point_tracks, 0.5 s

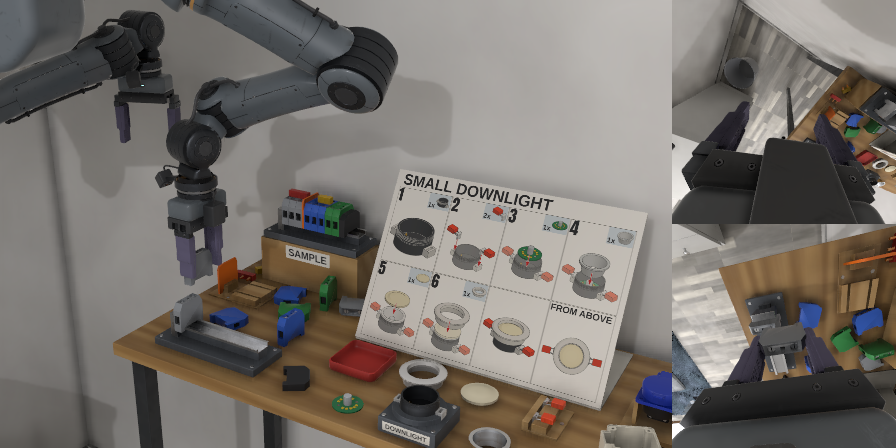R -227 66 1429, 0 93 36, 54 -30 79, 55. L -367 -172 1673, 0 93 36, 98 7 -19, 94. Base. Camera 707, 0 -93 -36
0: (196.0, 195.0, 1.386)
1: (185.2, 270.0, 1.399)
2: (214.7, 255.0, 1.459)
10: (144.0, 75.3, 1.630)
11: (176.3, 137.4, 1.662)
12: (122.1, 134.4, 1.683)
base: (0.000, 0.000, 0.000)

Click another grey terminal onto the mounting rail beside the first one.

0: (195.8, 235.0, 1.366)
1: (186.7, 309.7, 1.383)
2: (212.8, 295.1, 1.434)
10: (143.9, 75.2, 1.629)
11: (176.1, 137.4, 1.661)
12: (121.9, 134.3, 1.683)
